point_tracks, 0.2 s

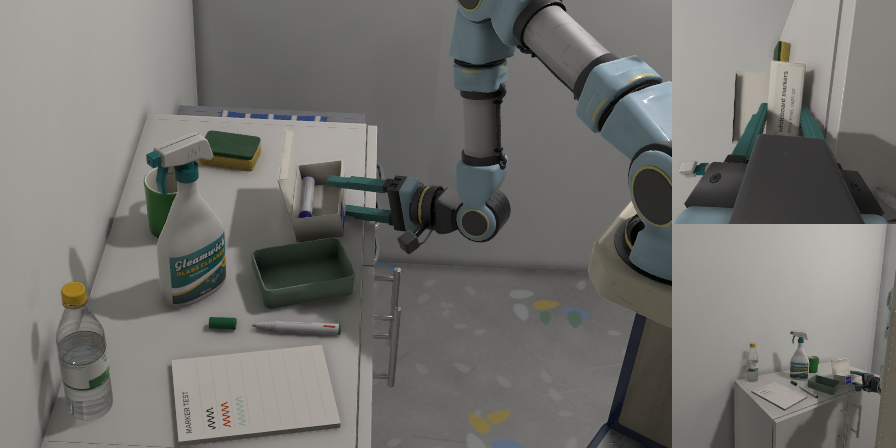R 4 -45 1802, -90 -12 42, 17 78 60, 45. Camera 1109, 3 -79 -61
0: (406.7, 203.5, 1.752)
1: (334.1, 178.5, 1.783)
2: (341.1, 210.7, 1.822)

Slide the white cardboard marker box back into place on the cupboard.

0: (406.6, 205.2, 1.755)
1: (333.2, 176.8, 1.781)
2: (341.7, 216.3, 1.829)
